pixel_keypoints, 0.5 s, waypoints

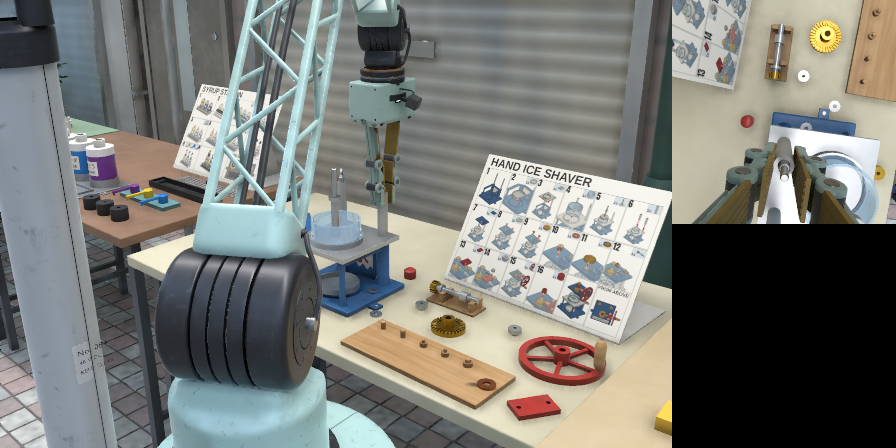R 99 -65 1516, 2 94 34, -69 26 -67, 21. Base. Camera 686, -3 -94 -35

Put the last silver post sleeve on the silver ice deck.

R545372500554450505536460496
